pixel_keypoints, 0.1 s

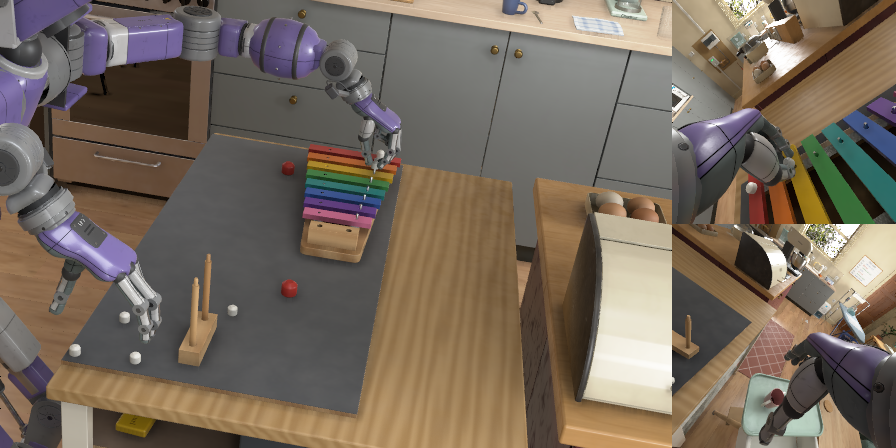R -279 109 1142, -12 87 48, 98 17 -7, 96, tips 15 -12 123, 21 106 124, 4 106 125, -13 107 122. L 83 -131 1958, -12 87 48, -98 -17 7, 8, tips 15 -33 125, 24 -57 125, 6 -56 125, -10 -43 56. Base. Camera 1767, 12 -87 -48

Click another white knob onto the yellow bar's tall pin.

R269504500 L547329502533408502543410502t499492498i499503499m499505497 B500500500
